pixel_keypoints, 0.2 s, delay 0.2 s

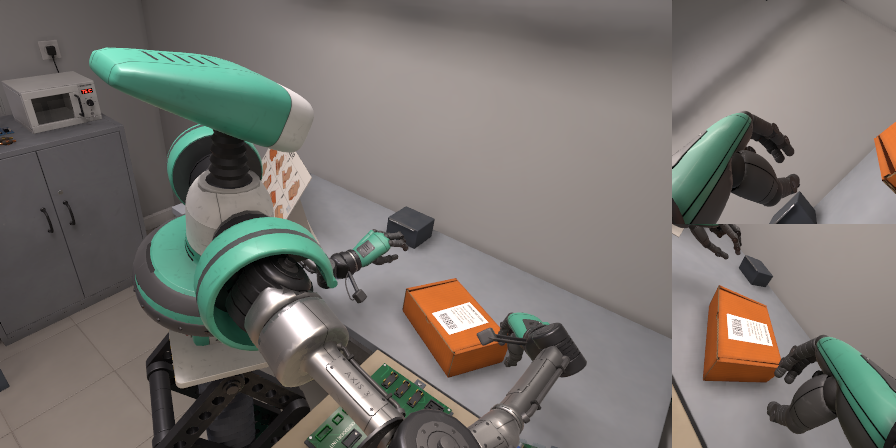R 346 256 886, 0 71 71, 19 -69 69, 30, tips 15 24 125, 24 69 126, 6 70 125, -10 40 66, -21 39 60. L 169 75 1194, 67 13 73, -53 78 34, 21, tips 15 -29 125, 24 -65 126, 6 -65 125, -10 -40 66, -21 -39 59. Base. Camera 843, 5 -84 -54

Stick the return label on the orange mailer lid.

done
